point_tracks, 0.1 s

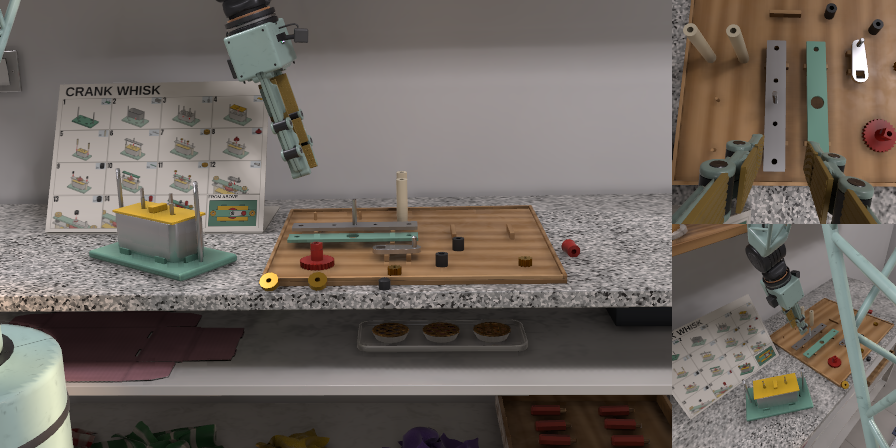R -61 -114 1673, 33 92 22, -19 29 -94, 46. Base. Camera 492, -3 -96 -27
0: (276.8, 93.5, 1.647)
1: (304.5, 154.0, 1.704)
2: (296.2, 162.6, 1.642)
base: (0.000, 0.000, 0.000)

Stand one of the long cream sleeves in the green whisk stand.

0: (301.6, 97.7, 1.665)
1: (332.4, 154.5, 1.725)
2: (329.3, 163.3, 1.662)
